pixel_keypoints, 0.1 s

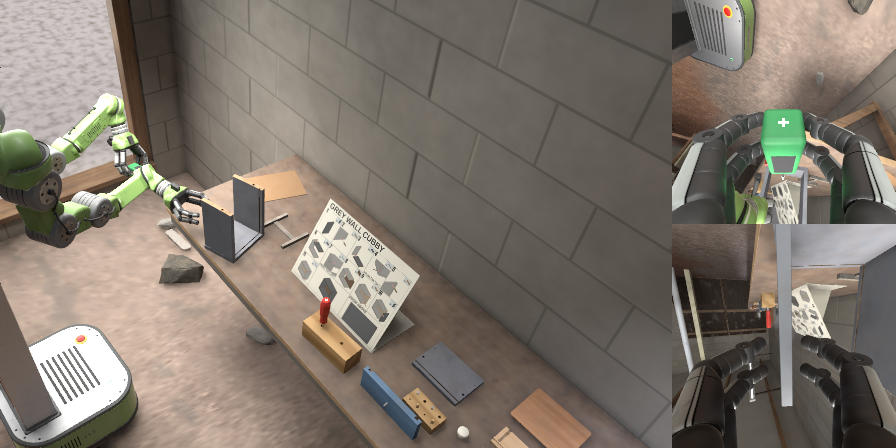R -458 -35 2035, 82 51 -25, 53 -54 65, 38, tips 18 -27 146, 18 27 147, -18 27 147, -18 -27 146. L -761 -202 2266, 25 91 33, 53 -42 74, 35, tips 19 24 146, 18 -27 145, -18 -26 145, -18 25 146. Base. Camera 2340, 8 -73 -67

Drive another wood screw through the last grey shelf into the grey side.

R344461497364495496377480500t500499500i500500500m500500500r500500500 L289375500305417497296422502t501463481i498550470m498551466r498451470 B500500500
